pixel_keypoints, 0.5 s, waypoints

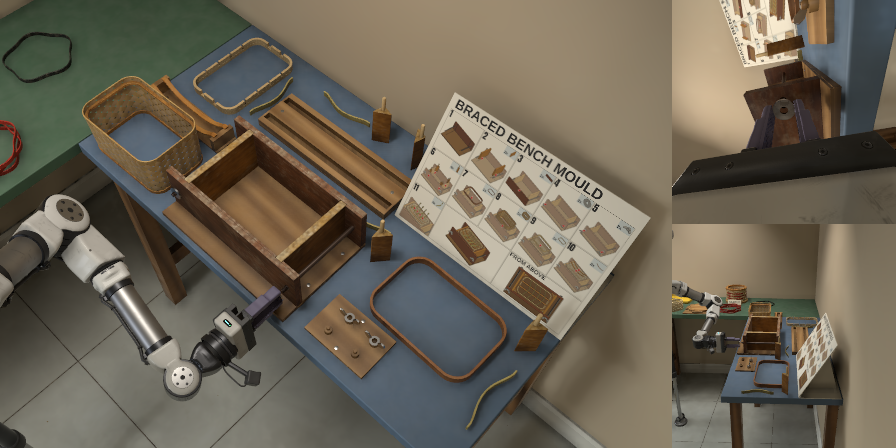R -117 141 1335, 69 -61 39, 1 55 84, 28. Base. Camera 1264, -1 -54 -84

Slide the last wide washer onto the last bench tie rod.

R392670501439604510441611493 B500500500
